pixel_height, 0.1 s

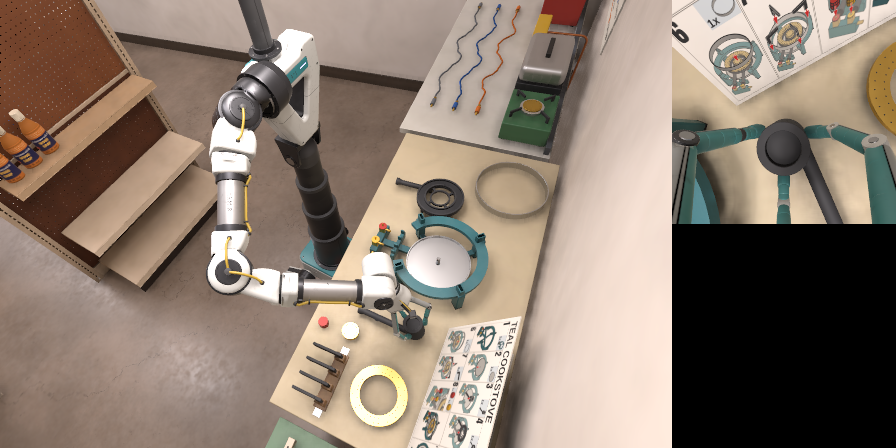R 70 1157 406, 31 94 -17, -95 29 -10, 54, tips 0 -31 198, 26 19 199, -31 18 199. Base. Camera 1222, -12 82 56, 99 14 0

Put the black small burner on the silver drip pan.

R413324067500500500485t500526492i467475486m540476484 B500500500
